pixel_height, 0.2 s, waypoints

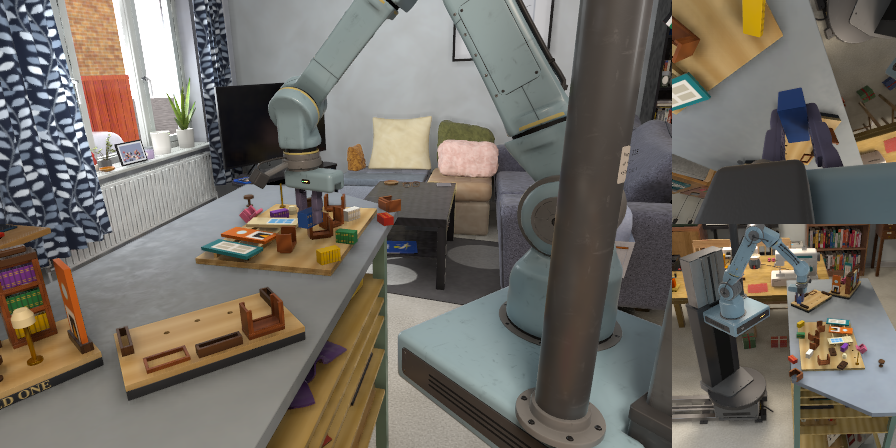R -67 249 807, 0 100 0, 81 0 -59, 22. Camera 393, -1 32 95, 100 4 0

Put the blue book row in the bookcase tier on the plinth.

R292221146499512500496
